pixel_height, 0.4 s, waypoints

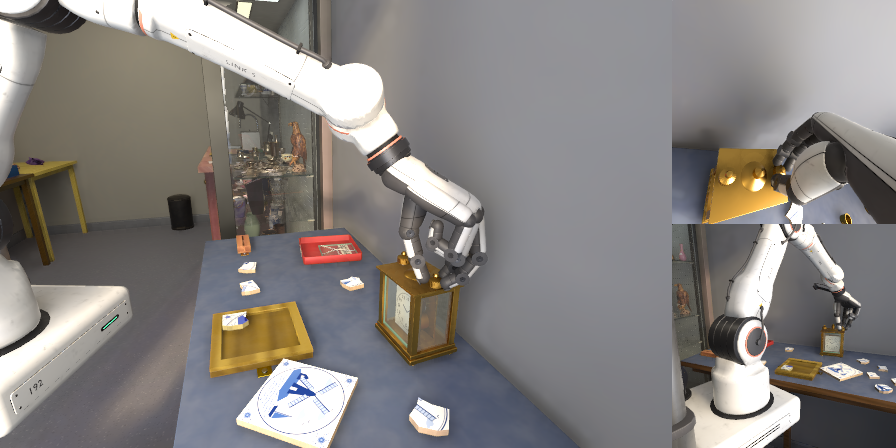R 158 242 511, -1 100 1, 98 1 -20, 13, tips 22 49 177, 34 82 178, 8 85 178, -14 60 81, -31 59 73. Base. Camera 398, 0 30 96, 100 1 0

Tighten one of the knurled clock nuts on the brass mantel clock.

R435272157499536500487t500510497i499495499m500494497r500501499l500501499 B500500500
